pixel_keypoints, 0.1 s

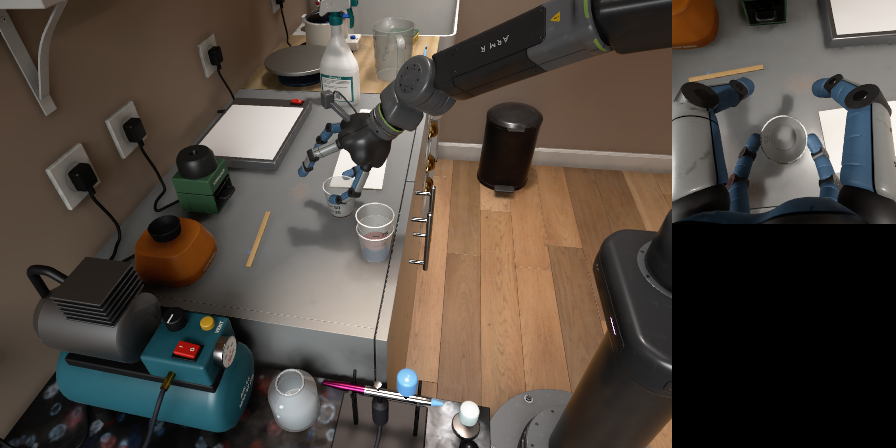R -16 -96 843, -60 44 67, 74 -1 67, 89, tips 0 -53 147, 51 0 147, 1 51 146, -52 -1 147. Camera 567, -7 -75 -66

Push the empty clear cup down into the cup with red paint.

R532372505469422507511428502t500499500i492500499m499491499r508501499
